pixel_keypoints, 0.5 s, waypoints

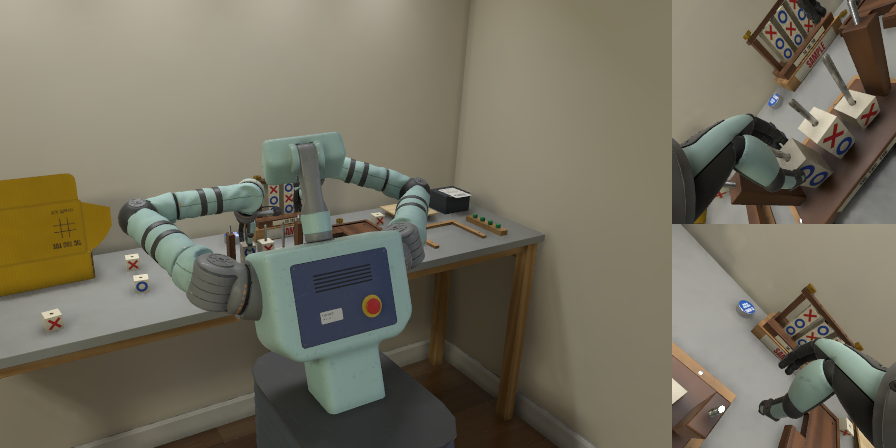R -105 -39 1794, -2 94 34, -46 -31 83, 48, tips 13 9 105, 18 69 106, 4 69 105. L -253 58 1667, -2 94 34, 35 32 -88, 34, tips 13 -16 104, 18 -63 105, 3 -63 105. Base. Camera 1526, 2 -94 -34

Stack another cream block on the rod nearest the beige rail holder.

R465424500469484502462476498t500500500i500500500m500500500 L410470500414535497409523503t500508500i500494500m500494500 B500500500
